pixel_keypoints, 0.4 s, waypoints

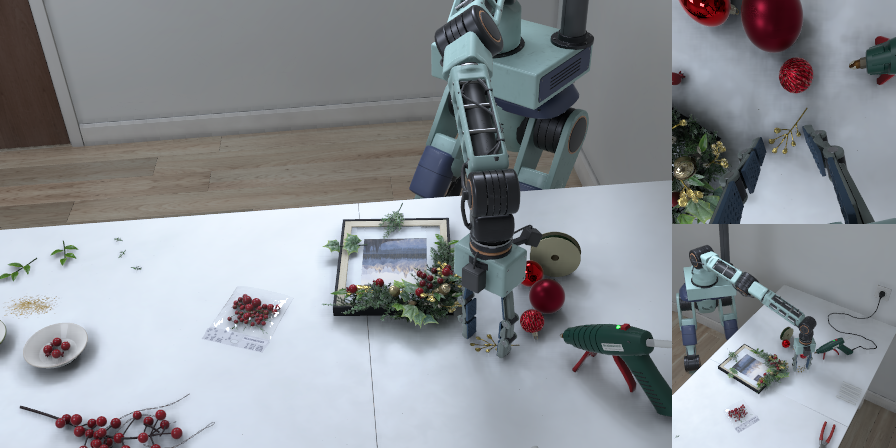R 246 181 1397, 7 81 59, 71 37 -60, 57. Camera 1757, -7 -81 -59

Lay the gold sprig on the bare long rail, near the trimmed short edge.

R651584503632654501665682505
